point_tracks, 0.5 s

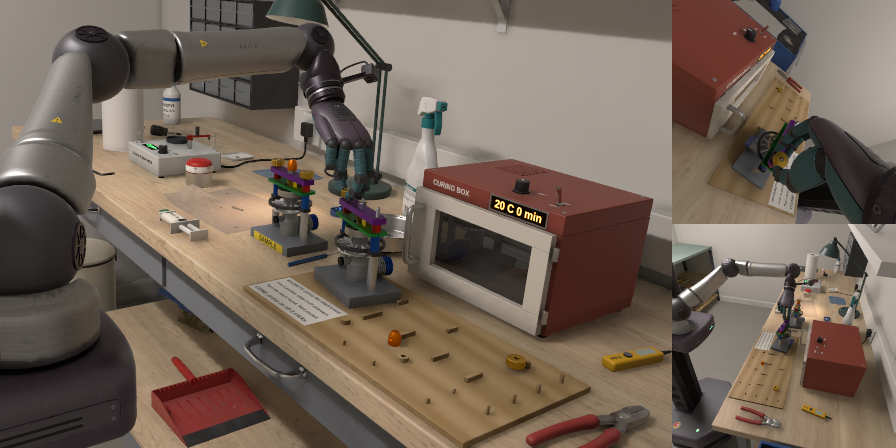R 21 -56 1127, -6 95 31, 53 29 -79, 18, tips 14 30 124, 24 62 125, 6 63 125, -10 43 56, -22 42 51. Base. Camera 456, 7 -95 -31
0: (353.1, 112.0, 1.090)
1: (341.7, 184.8, 1.142)
2: (354.7, 190.8, 1.112)
3: (0.014, 0.030, 0.124)
4: (0.024, 0.062, 0.125)
5: (0.006, 0.063, 0.125)
6: (-0.010, 0.043, 0.056)
7: (-0.022, 0.042, 0.051)
base: (0.000, 0.000, 0.000)

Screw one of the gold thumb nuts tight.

0: (354.4, 112.0, 1.090)
1: (343.8, 184.5, 1.144)
2: (353.7, 191.3, 1.109)
3: (0.014, 0.028, 0.124)
4: (0.024, 0.065, 0.125)
5: (0.006, 0.065, 0.125)
7: (-0.021, 0.042, 0.052)
